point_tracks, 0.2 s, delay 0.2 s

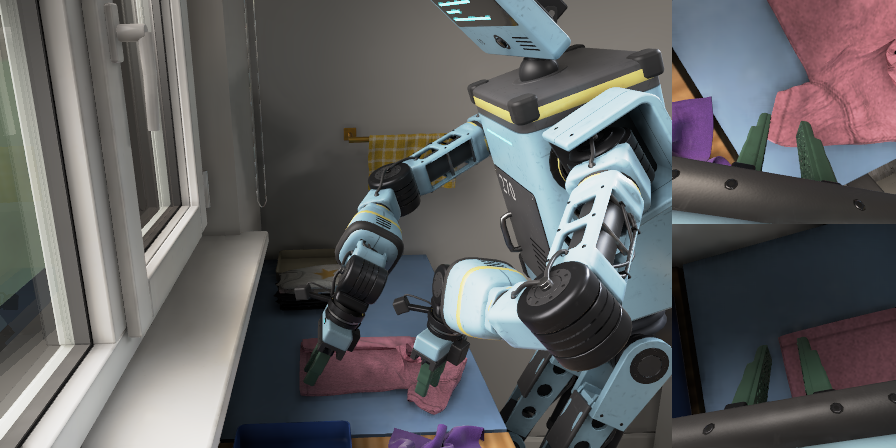R -46 276 1157, -45 86 26, -2 -30 95, 29. L 163 284 1110, -18 88 45, 62 -25 74, 29. Base. Camera 1416, -3 -95 -30
0: (339.4, 319.0, 1.126)
1: (310.1, 378.8, 1.134)
2: (310.5, 364.9, 1.180)
10: (443.9, 328.8, 1.056)
11: (433.6, 376.6, 1.128)
12: (419.5, 388.8, 1.092)
base: (0.000, 0.000, 0.000)

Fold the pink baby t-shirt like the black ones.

0: (339.5, 320.1, 1.127)
1: (310.2, 379.8, 1.135)
2: (310.7, 365.9, 1.181)
10: (443.9, 329.8, 1.056)
11: (433.6, 377.5, 1.128)
12: (419.5, 389.7, 1.092)
